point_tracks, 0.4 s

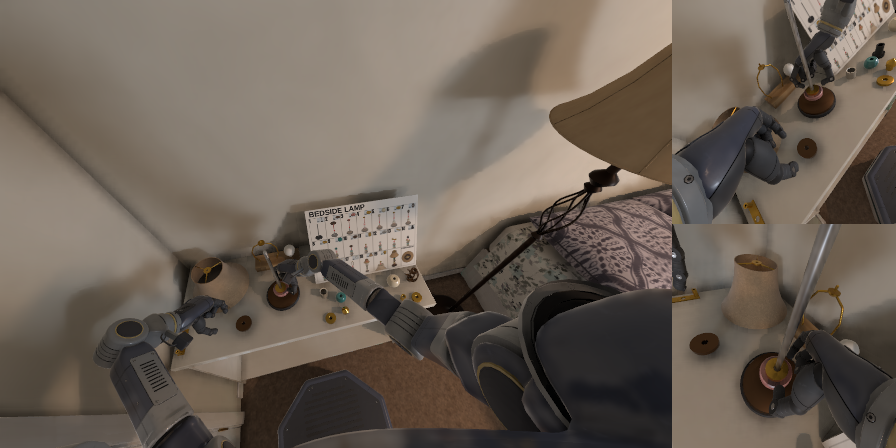R -191 224 811, -27 82 51, -75 -51 43, 29, tips 16 16 107, 16 77 108, 6 44 65, -10 43 57, -22 40 52. L -344 284 660, 20 65 73, -20 76 -62, 26, tips 15 -18 124, 15 -76 126, 6 -44 74, -10 -40 66, -21 -39 60. Base. Camera 832, 0 -64 -77
0: (287.4, 260.6, 0.749)
1: (286.7, 289.2, 0.800)
2: (277.9, 280.7, 0.821)
3: (0.016, 0.016, 0.107)
4: (0.016, 0.077, 0.108)
5: (0.006, 0.044, 0.065)
6: (-0.010, 0.043, 0.057)
7: (-0.022, 0.040, 0.052)
10: (190.9, 303.2, 0.573)
11: (214.0, 327.4, 0.646)
12: (222.3, 311.3, 0.675)
13: (0.015, -0.018, 0.124)
14: (0.015, -0.076, 0.126)
15: (0.006, -0.044, 0.074)
16: (-0.010, -0.040, 0.066)
17: (-0.021, -0.039, 0.060)
base: (0.000, 0.000, 0.000)

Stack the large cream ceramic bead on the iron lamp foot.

0: (296.9, 250.4, 0.739)
1: (295.7, 280.2, 0.789)
2: (286.2, 271.5, 0.811)
4: (0.016, 0.079, 0.108)
5: (0.006, 0.043, 0.073)
6: (-0.010, 0.041, 0.064)
7: (-0.021, 0.039, 0.059)
10: (191.0, 303.2, 0.573)
11: (214.0, 327.3, 0.646)
12: (222.3, 311.3, 0.675)
15: (0.006, -0.044, 0.073)
16: (-0.010, -0.040, 0.065)
